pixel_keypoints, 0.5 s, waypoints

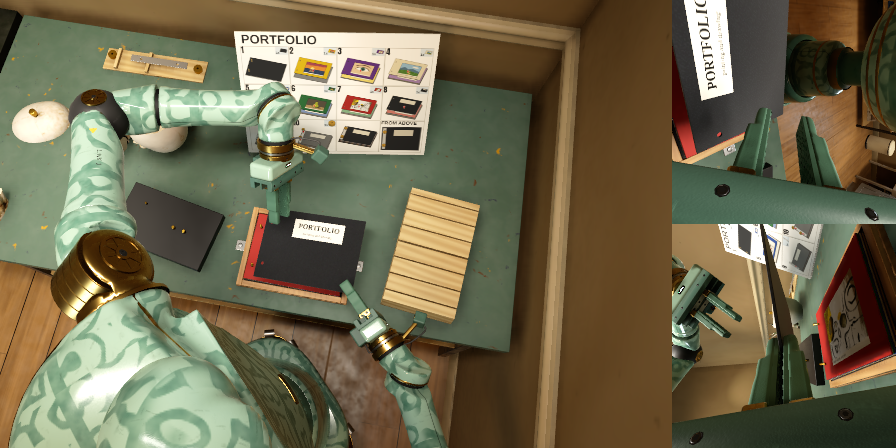R 23 128 1125, -54 -77 34, 23 26 94, 2. L -109 -20 1084, -1 88 48, -47 42 -78, 25. Base. Camera 2019, 0 -29 -96

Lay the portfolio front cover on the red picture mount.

R541660525507589533508591527 L416418520415496548431478538 B500500500
